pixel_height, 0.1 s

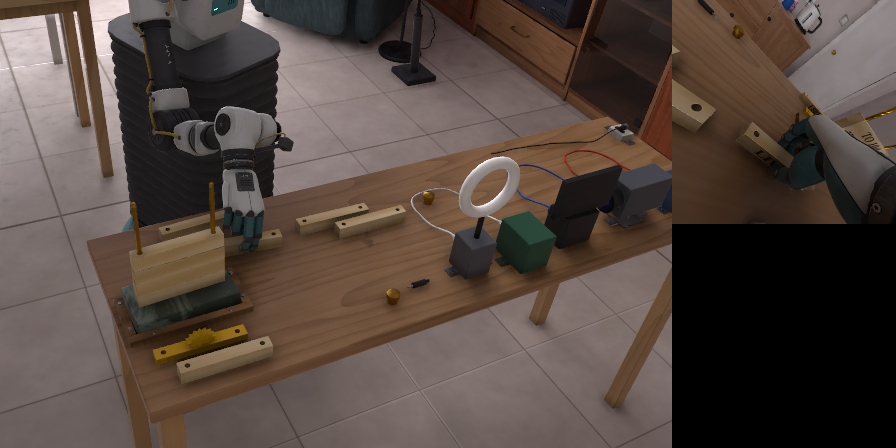R -106 943 1084, -12 98 -18, 36 -12 -93, 24, tips 15 30 125, 22 69 126, 4 68 125, -10 40 66, -21 39 60. Base. Camera 968, 5 63 77, 100 -8 0

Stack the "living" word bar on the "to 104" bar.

R244238025500500500481t501512498i500492498m500493498r499500500l501500500 B500500500
